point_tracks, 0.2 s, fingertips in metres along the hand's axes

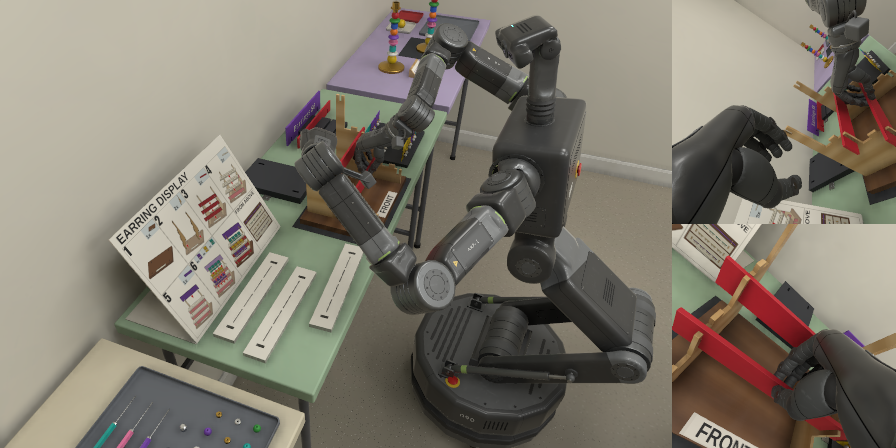R 88 -148 1470, -4 72 69, -95 -25 21, 0, tips 16 41 123, 21 57 125, 4 57 125, -12 57 121, -27 53 109. L -44 -139 1201, -26 29 92, -23 91 -35, 30, tips 15 -24 125, 21 -69 125, 4 -69 125, -12 -69 121, -28 -72 109. Base. Camera 977, 0 -75 -66
0: (370.5, 132.6, 1.388)
1: (370.5, 170.1, 1.468)
2: (363.4, 168.4, 1.473)
3 thumb: (0.016, 0.041, 0.123)
4 index: (0.021, 0.057, 0.125)
5 middle: (0.004, 0.057, 0.125)
6 ring: (-0.012, 0.057, 0.121)
7 little: (-0.027, 0.053, 0.109)
10: (329.0, 137.8, 1.091)
11: (312.9, 171.0, 1.192)
12: (318.2, 151.7, 1.210)
13 thumb: (0.015, -0.024, 0.125)
14 index: (0.021, -0.069, 0.125)
15 middle: (0.004, -0.069, 0.125)
16 ring: (-0.012, -0.069, 0.121)
17 little: (-0.028, -0.072, 0.109)
base: (0.000, 0.000, 0.000)

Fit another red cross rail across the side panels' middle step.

0: (370.5, 135.7, 1.395)
1: (370.5, 172.8, 1.475)
2: (363.6, 171.2, 1.479)
3 thumb: (0.019, 0.063, 0.113)
4 index: (0.020, 0.042, 0.119)
5 middle: (0.004, 0.051, 0.123)
6 ring: (-0.013, 0.055, 0.121)
7 little: (-0.027, 0.054, 0.109)
10: (329.0, 137.7, 1.091)
11: (312.9, 170.9, 1.192)
12: (318.2, 151.6, 1.210)
16 ring: (-0.012, -0.070, 0.121)
